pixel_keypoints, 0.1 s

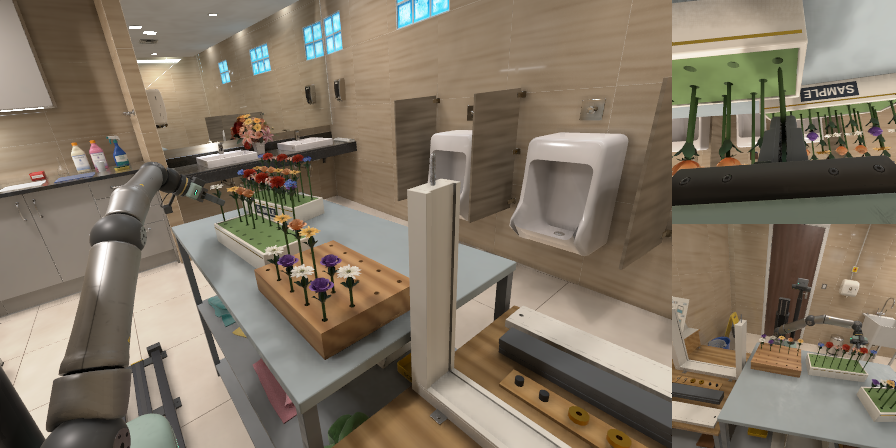R -404 -77 1129, 68 33 66, -63 -22 75, 5. Base. Camera 566, -10 -93 -35

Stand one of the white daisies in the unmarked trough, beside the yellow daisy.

R351448502386468505384468498
